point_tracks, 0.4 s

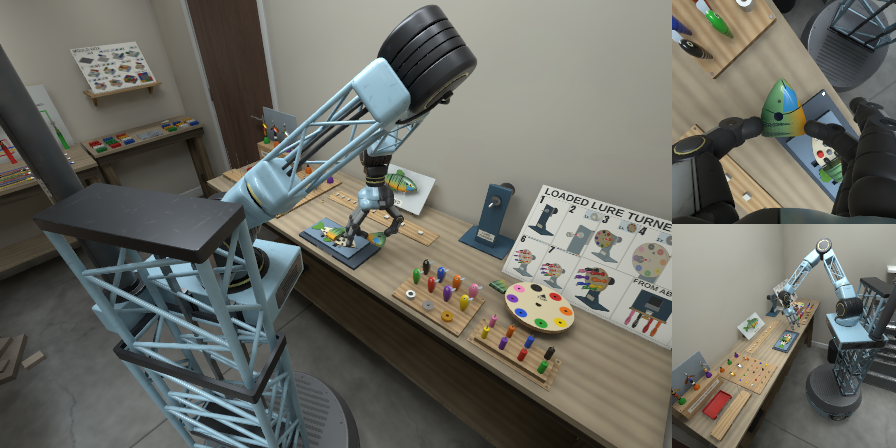R 134 37 1066, 7 92 40, -100 8 -2, 51, tips 0 -38 161, 30 94 176, 0 36 164, -30 94 176. Base. Camera 773, -4 -81 -59
0: (374.8, 200.2, 1.018)
1: (385.9, 233.3, 1.066)
2: (364.7, 235.0, 1.065)
3: (0.000, -0.038, 0.161)
4: (0.030, 0.094, 0.176)
5: (0.000, 0.036, 0.164)
6: (-0.030, 0.094, 0.176)
base: (0.000, 0.000, 0.000)

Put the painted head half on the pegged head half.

0: (342.5, 197.0, 1.088)
1: (354.9, 225.5, 1.148)
2: (341.9, 231.2, 1.125)
3: (0.000, -0.017, 0.151)
4: (0.030, 0.095, 0.176)
5: (0.000, 0.005, 0.150)
